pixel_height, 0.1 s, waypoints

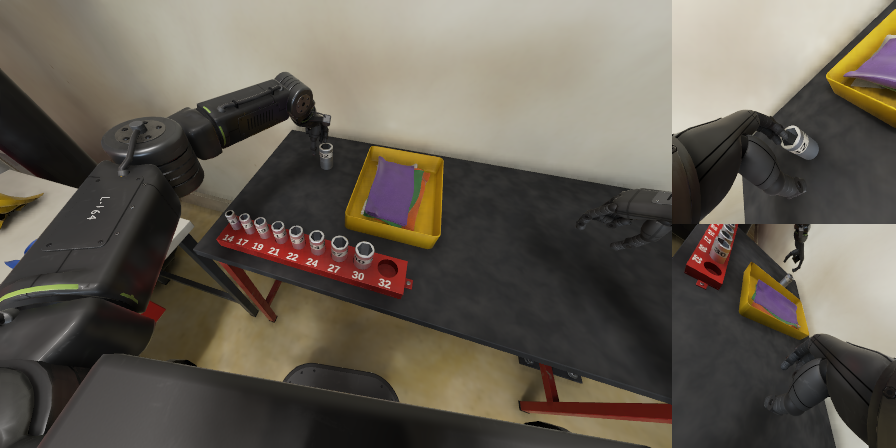R 465 324 228, 11 99 8, -61 0 80, 25, tips 12 13 105, 13 66 105, 5 37 62, -8 34 56, -18 33 50. L -52 389 605, 0 100 -1, -33 -1 -94, 56, tips 12 -5 104, 20 -74 105, 5 -74 105, -9 -34 55, -18 -33 49. Base. Head 8 52. Camera 501, 0 79 61, 100 0 0

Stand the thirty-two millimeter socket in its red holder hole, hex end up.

R599234178500500500499t500500500i500500500m500500500r500500499l500500500 L322142111501499500501t500500500i500500500m500500500r500500499l501500499 B500500500 E500500
